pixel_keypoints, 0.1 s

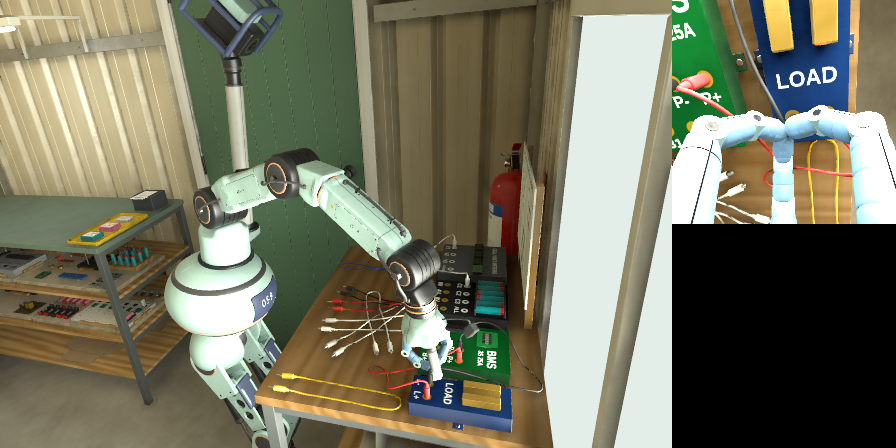R 196 297 912, 22 89 40, -82 39 -42, 0, tips 0 -6 133, 11 4 132, -7 3 133. Base. Camera 711, -9 -92 -39

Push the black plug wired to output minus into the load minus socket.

R586654505598719506591726506t500506497i493498497m509496494 B500500500
